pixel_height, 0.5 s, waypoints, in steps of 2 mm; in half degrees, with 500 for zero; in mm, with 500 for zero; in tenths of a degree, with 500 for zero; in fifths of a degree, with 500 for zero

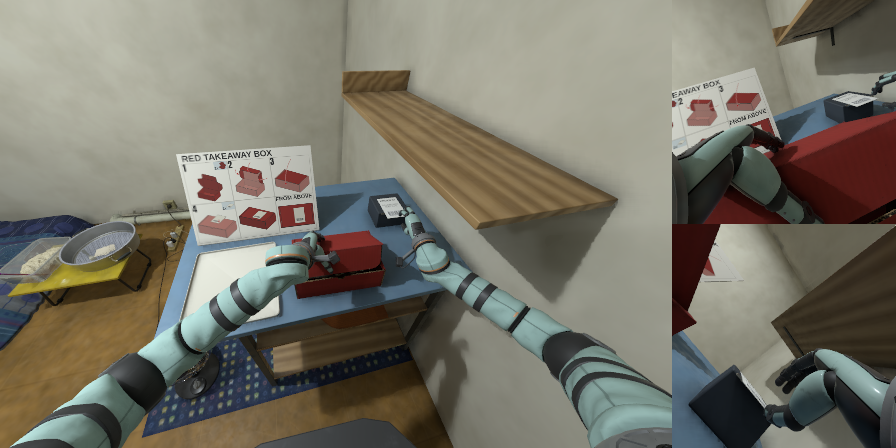R 231 488 555, -5 57 82, -13 -82 56, 25, tips 12 21 104, 18 58 105, 3 58 105. L -20 469 394, 45 85 27, 27 15 -95, 81, tips 14 15 102, 18 -88 105, 4 -89 104. Base. Head -11 36. Camera 1387, 1 68 74, 100 -2 0

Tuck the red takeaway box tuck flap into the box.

R402219449500500500499t500500500i500500500m500500500 L325256452498500500496t499489503i500504501m498507501 B500500500
